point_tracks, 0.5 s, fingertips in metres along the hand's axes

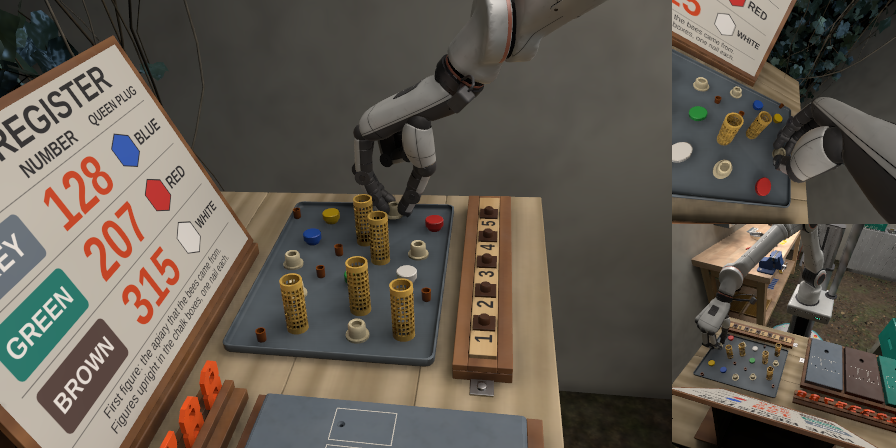R 85 -31 971, 5 85 52, -89 -19 41, 8, tips 21 52 176, 34 80 177, 8 82 177, -14 59 81, -31 59 74. Camera 498, -9 -86 -50
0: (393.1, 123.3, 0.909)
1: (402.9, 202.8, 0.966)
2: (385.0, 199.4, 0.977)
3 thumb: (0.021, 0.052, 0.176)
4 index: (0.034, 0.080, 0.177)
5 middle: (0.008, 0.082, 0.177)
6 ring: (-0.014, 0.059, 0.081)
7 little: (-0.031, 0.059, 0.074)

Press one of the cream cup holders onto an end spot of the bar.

0: (445.1, 93.7, 0.863)
1: (449.1, 178.6, 0.921)
2: (436.1, 175.0, 0.932)
3 thumb: (0.025, 0.079, 0.165)
4 index: (0.031, 0.067, 0.172)
5 middle: (0.008, 0.069, 0.171)
6 ring: (-0.014, 0.062, 0.079)
7 little: (-0.031, 0.060, 0.072)
